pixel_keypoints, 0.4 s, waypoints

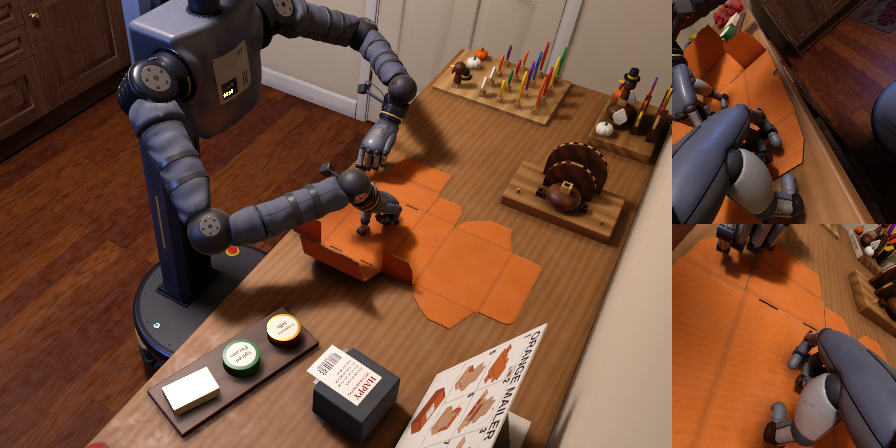R 94 7 1640, -4 73 68, 72 -45 53, 26, tips 16 18 106, 16 75 107, 6 44 74, -10 40 66, -22 39 60. L 84 -144 1790, -10 77 63, 51 -50 70, 20, tips 17 -22 107, 17 -71 108, 6 -44 75, -10 -40 66, -21 -39 60. Base. Camera 1118, 6 -73 -68

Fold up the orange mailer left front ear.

R542455507529518505545503508t501499501i499501503m500500500r500500500l500500500 L536366501532421500527429503t500496500i500504500m500500500r500500500l500500500
